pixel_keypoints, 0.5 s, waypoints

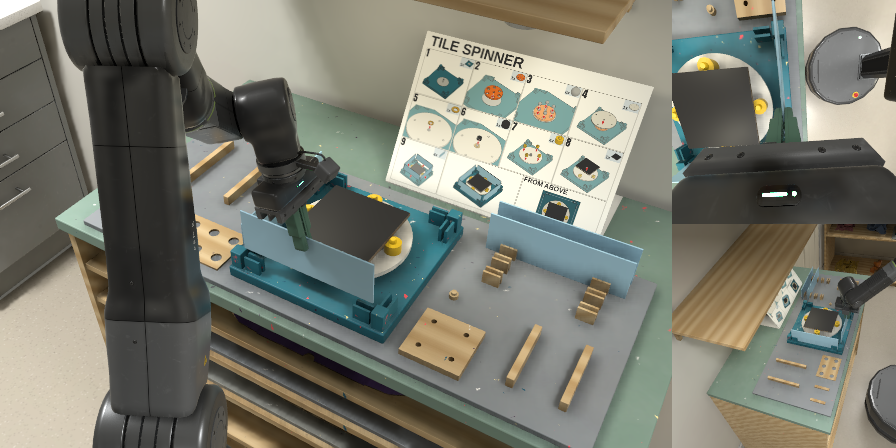R -51 25 1114, 19 81 55, -53 56 -64, 2. Base. Camera 888, -1 -76 -65

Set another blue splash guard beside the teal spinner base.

R448432506469525505463535507 B500500500
